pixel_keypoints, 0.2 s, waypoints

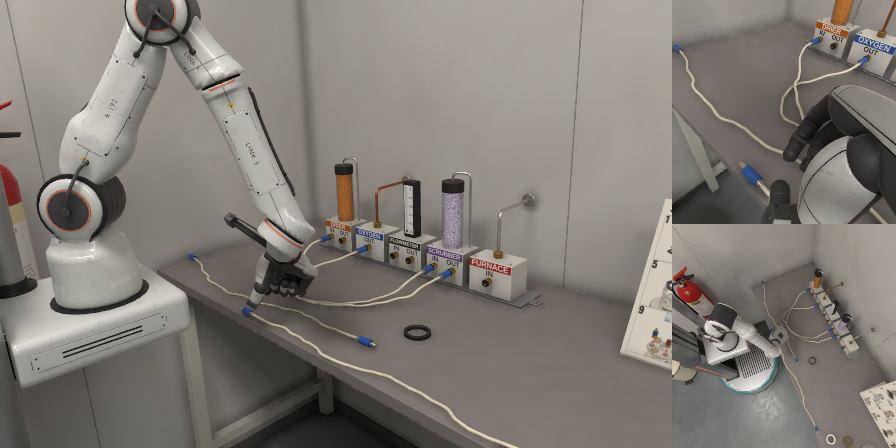R -164 168 1228, -41 81 43, 36 -29 89, 13, tips 24 42 155, 24 91 156, 9 62 105, -14 57 93, -30 55 84. Base. Camera 549, -5 -96 -29

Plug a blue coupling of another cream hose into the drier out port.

R441552506418617509424609504t499500500i500500500m500500500r500500500l500500500 B500500500
